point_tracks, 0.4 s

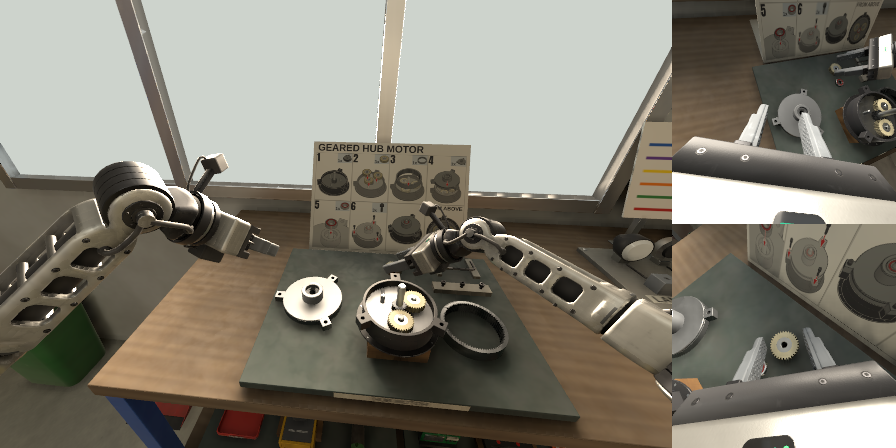R 142 90 628, -57 33 75, 65 -39 66, 52. L -132 36 463, 39 30 87, 84 28 -47, 44. Base. Camera 441, 0 -86 -51
0: (438.5, 247.5, 0.538)
1: (387.1, 268.5, 0.604)
2: (402.2, 253.9, 0.652)
10: (202.6, 222.4, 0.359)
11: (272.5, 249.4, 0.448)
12: (246.9, 237.9, 0.478)
base: (0.000, 0.000, 0.000)

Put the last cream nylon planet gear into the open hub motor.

0: (437.5, 250.8, 0.542)
1: (386.6, 271.2, 0.609)
2: (401.6, 256.5, 0.656)
